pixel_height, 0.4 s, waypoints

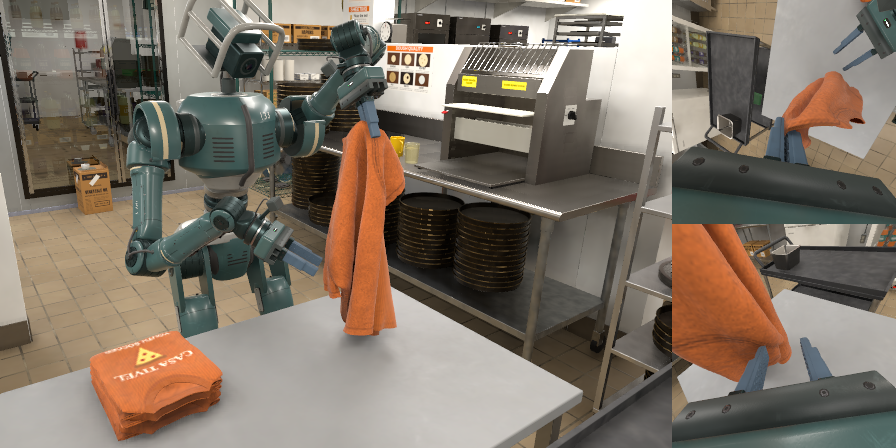R -38 445 1048, 87 48 -12, -13 -1 -99, 45. L 79 174 1104, 26 88 -39, -49 47 73, 3. Base. Camera 675, 1 32 95, 100 -2 0

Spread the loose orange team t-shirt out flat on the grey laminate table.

R313264230500500500515 L372132502500500500497 B500500500
